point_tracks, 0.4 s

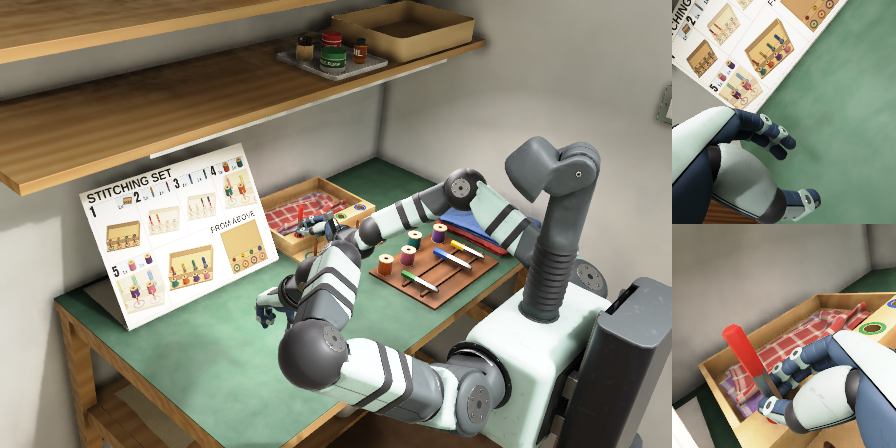R -87 11 1736, -93 13 35, 25 -49 84, 7, tips 12 29 104, 19 47 105, 6 49 105, -8 36 47. L -110 196 1303, -7 85 52, 74 39 -55, 40, tips 12 -14 104, 20 -66 105, 6 -66 105, -8 -34 56. Base. Camera 976, 7 -85 -51
0: (345.0, 221.2, 1.694)
1: (298.7, 229.9, 1.725)
2: (301.8, 224.6, 1.747)
3: (0.012, 0.029, 0.104)
4: (0.019, 0.047, 0.105)
5: (0.006, 0.049, 0.105)
6: (-0.008, 0.036, 0.047)
10: (278.8, 275.1, 1.241)
11: (287.9, 334.7, 1.287)
12: (265.9, 319.7, 1.319)
13: (0.012, -0.014, 0.104)
14: (0.020, -0.066, 0.105)
15: (0.006, -0.066, 0.105)
16: (-0.008, -0.034, 0.056)
base: (0.000, 0.000, 0.000)

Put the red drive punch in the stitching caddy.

0: (345.0, 222.8, 1.696)
1: (299.2, 230.9, 1.730)
2: (301.5, 226.9, 1.747)
3: (0.012, 0.042, 0.100)
4: (0.018, 0.041, 0.102)
5: (0.005, 0.043, 0.103)
10: (278.8, 275.1, 1.242)
11: (288.0, 334.7, 1.287)
12: (265.9, 319.6, 1.320)
13: (0.012, -0.013, 0.104)
15: (0.005, -0.066, 0.105)
